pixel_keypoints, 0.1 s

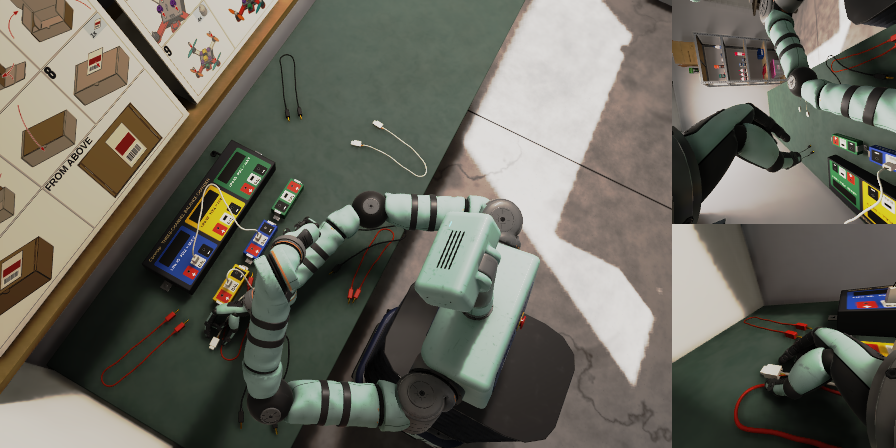R -290 276 1294, -38 90 20, -91 -40 8, 16, tips 13 19 104, 13 60 105, 5 36 62. L -86 9 1114, -40 -24 89, -85 47 -26, 10, tips 12 -24 105, 12 -56 106, 6 -36 62. Base. Camera 1333, 8 -37 -93

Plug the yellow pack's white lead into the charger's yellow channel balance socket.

R397604502388673502373663502t498498500i499500500m500500500 L479528500453509501463501499t500500500i500500500m500499499 B500500500
